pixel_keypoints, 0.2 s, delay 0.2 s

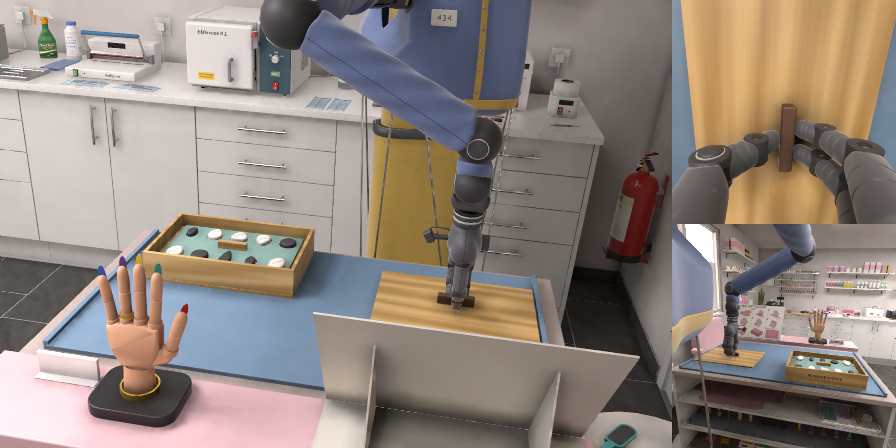R 261 155 1478, -3 88 47, 18 -46 87, 14, tips 0 -16 177, 15 21 178, -15 20 179. Base. Camera 1629, 5 -91 -42

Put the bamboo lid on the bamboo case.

R626532500619608504620600496t500529484i500472489m500473489 B500500500
